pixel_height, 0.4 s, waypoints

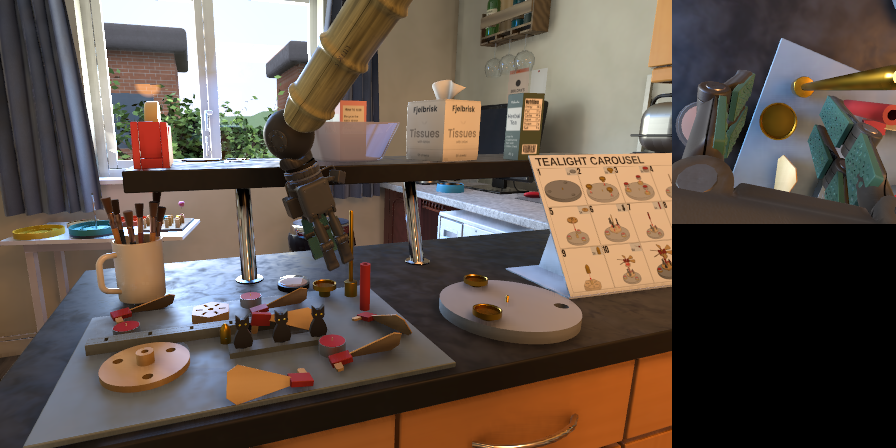R -11 219 772, 30 94 15, 40 1 -92, 62. Base. Camera 311, 0 21 98, 100 0 0

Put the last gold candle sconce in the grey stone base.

R330264067500500500494 B500500500
